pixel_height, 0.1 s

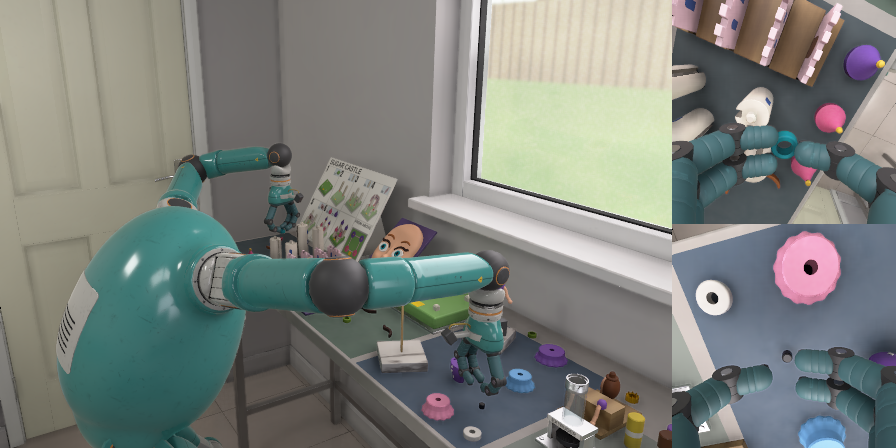R 263 625 966, -1 100 -2, -34 2 94, 16, tips 0 -17 130, 12 16 131, -12 16 131. L -172 554 1715, -1 100 0, -64 0 -77, 12, tips 0 16 130, 12 -12 131, -12 -12 131. Base. Camera 675, 0 30 95, 100 1 0

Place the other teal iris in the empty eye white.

R479387049500500500501t500500500i500500500m500500500 L288236119499500500488t500497499i500503498m500502499 B500500500
